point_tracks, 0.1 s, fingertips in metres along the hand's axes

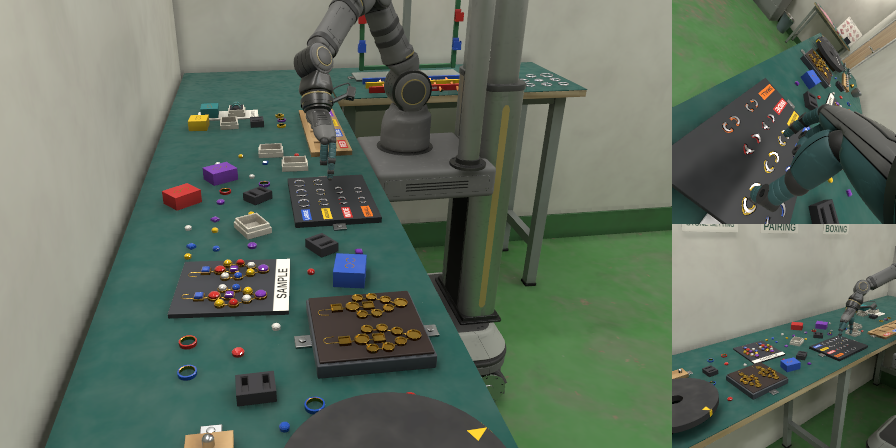R -18 -113 1234, 1 89 45, 14 44 -89, 47, tips 13 -2 103, 13 79 104, 6 37 62. Base. Camera 504, 0 -90 -45
0: (325.6, 108.4, 1.180)
1: (324.3, 160.9, 1.263)
2: (328.4, 173.0, 1.204)
3 thumb: (0.013, -0.002, 0.103)
4 index: (0.013, 0.079, 0.104)
5 middle: (0.006, 0.037, 0.062)
base: (0.000, 0.000, 0.000)

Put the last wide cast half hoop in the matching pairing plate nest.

0: (314.3, 101.7, 1.177)
1: (313.7, 154.6, 1.261)
2: (317.4, 166.7, 1.201)
3 thumb: (0.013, -0.002, 0.104)
4 index: (0.013, 0.080, 0.105)
